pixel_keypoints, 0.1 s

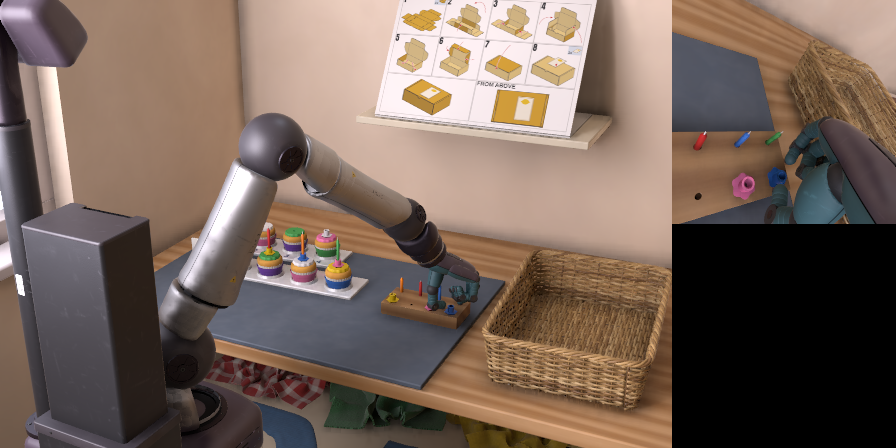R 219 160 1723, 2 93 37, 91 -17 37, 13, tips 18 27 106, 17 67 107, 7 44 74, -10 41 66, -22 39 60. Camera 830, -2 -93 -37

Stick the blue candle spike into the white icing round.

R616545502609634503621629501t500505500i501495500m500500500r500500500l500500500
